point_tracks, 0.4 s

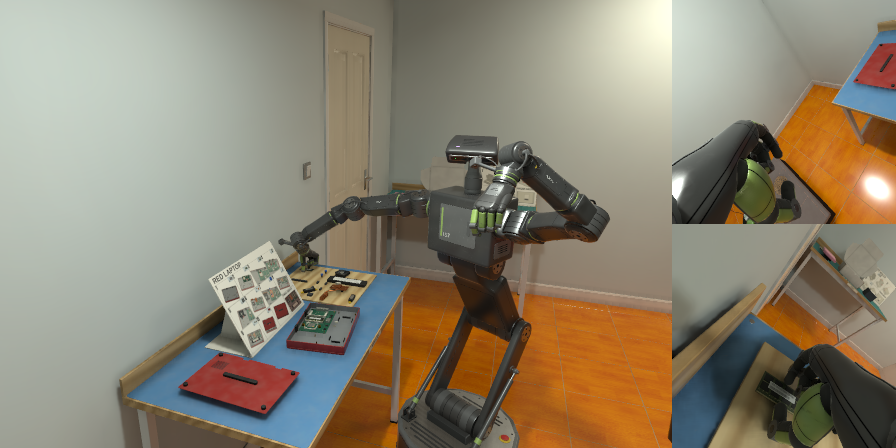R -139 227 2282, 2 95 32, 40 -30 87, 14, tips 17 26 107, 17 66 108, 6 43 70, -10 40 62, -21 39 56. L 377 31 1192, 2 96 29, 72 -21 66, 18, tips 17 -23 106, 17 -70 108, 6 -43 74, -10 -40 66, -22 -39 60. Base. Camera 877, 0 -96 -29
0: (305.6, 246.5, 2.243)
1: (305.0, 270.7, 2.267)
2: (308.1, 268.1, 2.297)
3: (0.017, 0.026, 0.107)
4: (0.017, 0.066, 0.108)
5: (0.006, 0.043, 0.070)
6: (-0.010, 0.040, 0.062)
7: (-0.021, 0.039, 0.056)
10: (486.2, 189.1, 1.158)
11: (486.4, 233.4, 1.205)
12: (478.8, 236.8, 1.180)
13: (0.017, -0.023, 0.106)
14: (0.017, -0.070, 0.108)
15: (0.006, -0.043, 0.074)
16: (-0.010, -0.040, 0.066)
17: (-0.022, -0.039, 0.060)
base: (0.000, 0.000, 0.000)

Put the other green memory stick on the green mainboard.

0: (305.5, 241.1, 2.225)
1: (305.5, 265.0, 2.255)
2: (307.4, 263.4, 2.272)
3: (0.017, 0.030, 0.105)
4: (0.018, 0.060, 0.106)
5: (0.006, 0.043, 0.065)
6: (-0.010, 0.041, 0.057)
7: (-0.021, 0.040, 0.053)
10: (486.2, 189.0, 1.158)
11: (486.4, 233.3, 1.206)
12: (478.7, 236.7, 1.180)
13: (0.017, -0.023, 0.107)
17: (-0.021, -0.039, 0.060)
